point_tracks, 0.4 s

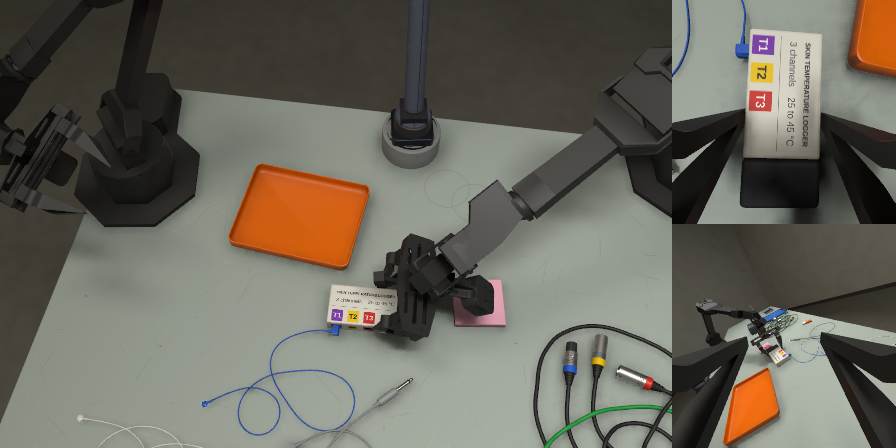R -317 -48 963, 86 45 -22, -49 87 -11, 66. L 71 124 1109, -41 41 81, 12 -86 50, 66. Camera 1836, -2 -52 -85
0: (20.9, 146.3, 0.990)
1: (108.8, 157.7, 0.968)
2: (74.3, 214.5, 0.959)
10: (422.9, 277.3, 1.012)
11: (384.7, 279.9, 1.130)
12: (379.6, 332.3, 1.088)

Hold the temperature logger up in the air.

0: (21.1, 146.3, 0.990)
1: (108.9, 157.7, 0.968)
2: (74.5, 214.5, 0.959)
10: (423.2, 277.7, 1.020)
11: (384.9, 282.4, 1.138)
12: (379.9, 333.9, 1.093)
